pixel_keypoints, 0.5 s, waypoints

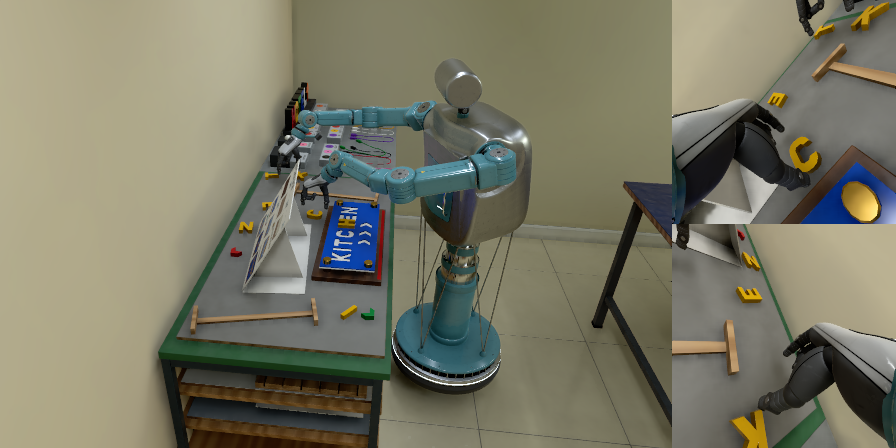R -198 -229 2208, -2 87 50, -83 27 -49, 50, tips 16 2 125, 15 91 126, 6 44 74. L -81 -75 1977, -2 86 51, 96 17 -24, 51, tips 15 -2 125, 15 -92 125, 6 -44 74. Base. Camera 1820, 2 -86 -50

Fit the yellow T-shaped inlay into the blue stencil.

R436374522446412517428414527t500500500i500500500m500500501 L478425500486471501470466499t500500500i500499501m500500500
